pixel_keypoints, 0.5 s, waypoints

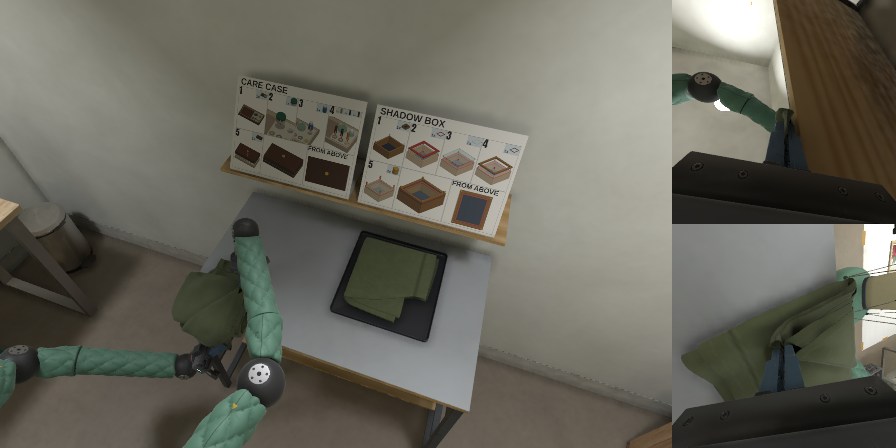R -317 204 1458, -13 87 48, -31 43 -85, 4. L -375 405 1424, 77 -49 -41, 5 -60 80, 3. Base. Camera 2101, 1 -64 -77

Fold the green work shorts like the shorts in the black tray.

R408543500410583503405591497 L354717448379683466379687471 B500500500
